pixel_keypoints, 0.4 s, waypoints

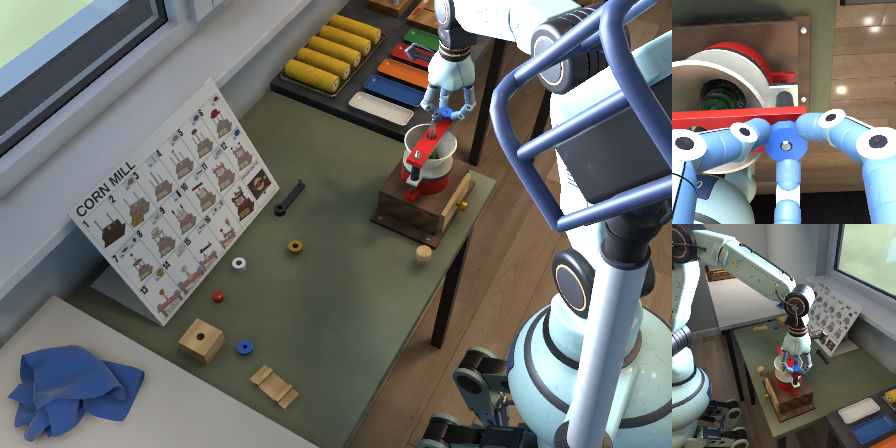R 228 -232 1424, 2 63 77, 89 -37 27, 22, tips 0 -19 146, 19 7 146, -14 12 145. Base. Camera 1190, 0 -62 -78

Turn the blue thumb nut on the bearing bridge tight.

R614261500602330506615333494t501524487i465489478m524477479 B500500500
